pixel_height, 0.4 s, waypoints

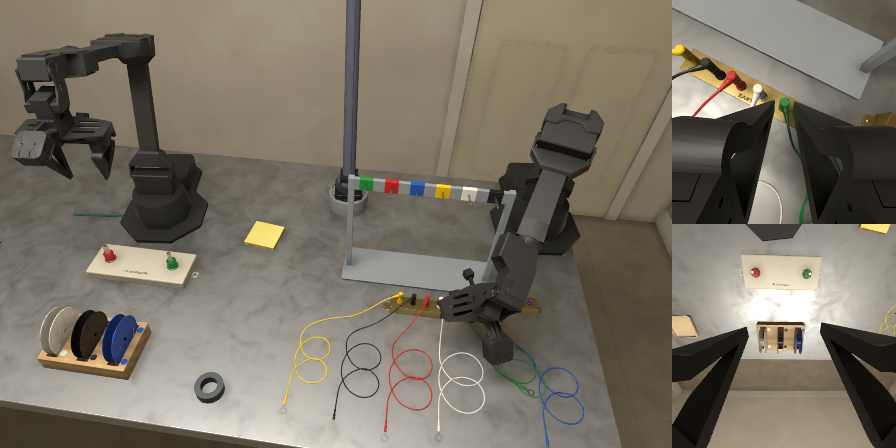R -447 566 711, 2 100 0, 100 -2 -7, 66. L 252 829 626, -16 81 56, 96 0 27, 17. Camera 889, 0 70 72, 100 0 0

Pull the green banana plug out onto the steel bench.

R086174323 L454304040499500499500
